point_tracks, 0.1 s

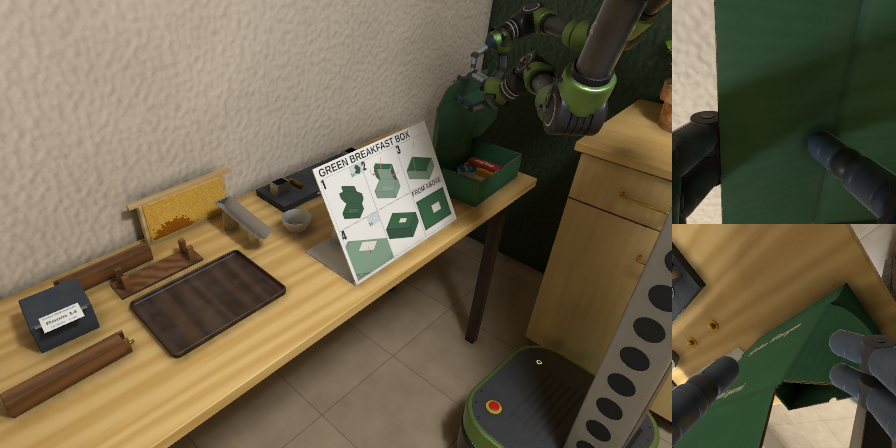R 486 -495 1615, -40 86 30, 89 28 36, 56, tips 0 -37 145, 12 36 147, -12 36 146. L 375 -405 1466, -71 -26 65, 11 87 47, 32, tips 0 24 145, 12 -26 147, -12 -26 147. Base. Camera 794, 0 -83 -56
0: (499.0, 38.9, 1.578)
1: (471.9, 69.7, 1.601)
2: (489.7, 78.7, 1.629)
3: (0.000, -0.037, 0.145)
4: (0.012, 0.036, 0.147)
5: (-0.012, 0.036, 0.146)
10: (496.1, 92.4, 1.388)
11: (459.1, 97.6, 1.479)
12: (459.3, 80.2, 1.454)
13: (0.000, 0.024, 0.145)
14: (0.012, -0.026, 0.147)
15: (-0.012, -0.026, 0.147)
base: (0.000, 0.000, 0.000)

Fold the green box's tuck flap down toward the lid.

0: (498.8, 39.0, 1.579)
1: (471.7, 69.7, 1.601)
2: (489.7, 78.8, 1.629)
4: (0.012, 0.037, 0.147)
5: (-0.012, 0.037, 0.146)
10: (497.2, 105.4, 1.400)
11: (460.6, 97.5, 1.474)
12: (463.1, 86.8, 1.454)
13: (0.000, 0.015, 0.142)
14: (0.012, -0.017, 0.145)
15: (-0.012, -0.016, 0.145)
